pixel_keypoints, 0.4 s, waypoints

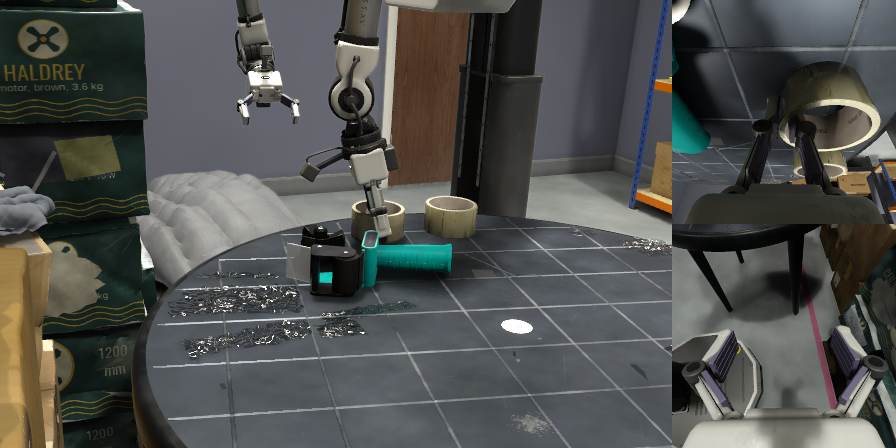R -138 -221 1628, 20 78 -59, -96 5 -26, 96. L 73 4 1230, 23 92 31, -11 -30 95, 8. Camera 1149, 3 -95 -32

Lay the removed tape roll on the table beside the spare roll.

R427289500 L528400500540497513546513488
